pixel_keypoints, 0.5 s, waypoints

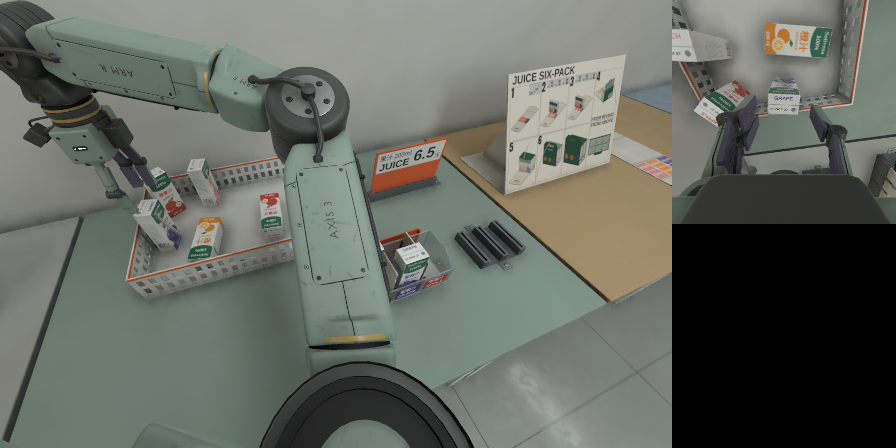R -382 -61 510, 0 67 74, 18 73 -66, 67. Base. Head 15 48. Camera 1322, 0 -67 -74

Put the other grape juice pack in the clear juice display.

R275396574320452558304496563 B500500500 E500499
